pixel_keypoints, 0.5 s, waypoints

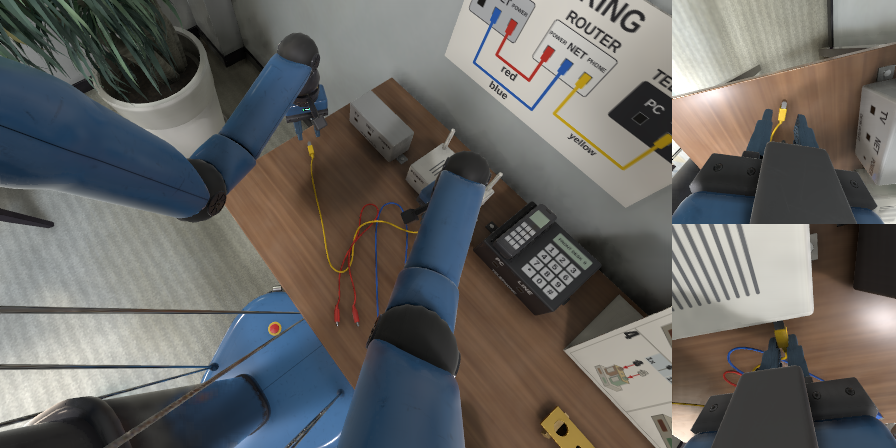R 215 -1 770, 0 37 93, 60 74 -30, 14. L -69 -229 833, 0 37 93, 97 -22 9, 33. Base. Camera 754, 0 -38 -93

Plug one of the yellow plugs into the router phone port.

R614463501595492498600501503 L467308500 B500500500
